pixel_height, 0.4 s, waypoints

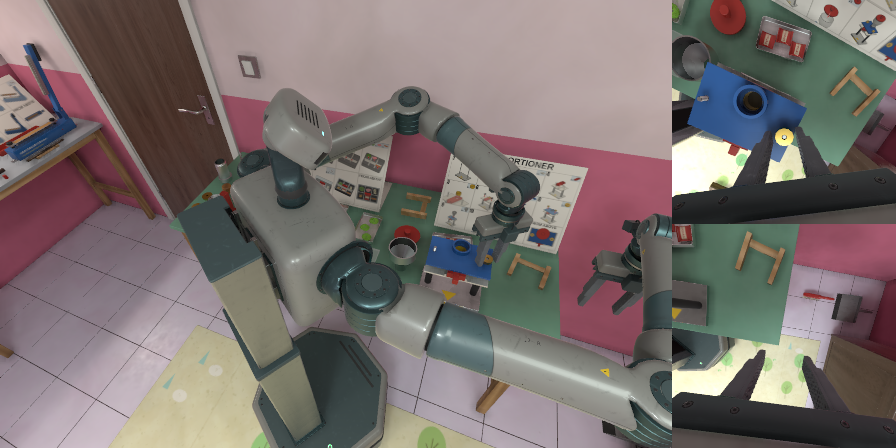R 597 789 432, 0 100 0, 93 0 -36, 63. L 373 792 585, 0 100 0, 98 0 22, 39. Base. Camera 987, -5 73 69, 100 7 0

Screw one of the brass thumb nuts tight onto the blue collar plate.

L487258196500499500461 B500500500
